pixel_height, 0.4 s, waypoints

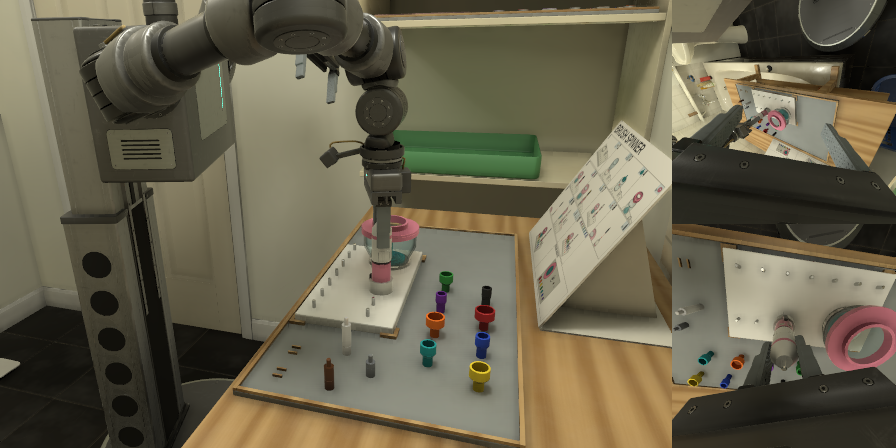R 69 316 795, 0 100 0, -5 0 100, 32. L -47 109 1209, -7 80 -59, 53 53 66, 110. Base. Camera 440, -1 35 94, 100 2 0

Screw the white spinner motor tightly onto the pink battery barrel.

R381236123500500500510 L316085331 B500500500
